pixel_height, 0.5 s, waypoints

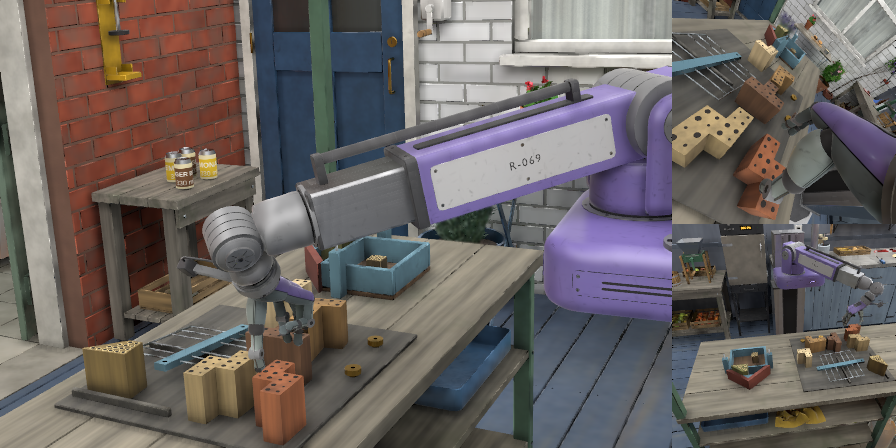R -112 554 1286, 0 100 1, 45 -1 89, 80, tips 15 0 122, 24 95 122, 6 94 123, -8 32 78, -19 32 71. Base. Camera 674, -1 28 96, 100 5 0

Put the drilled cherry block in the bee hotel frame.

R275375076498501500500t500501500i500500500m500500500r500500500l500500500
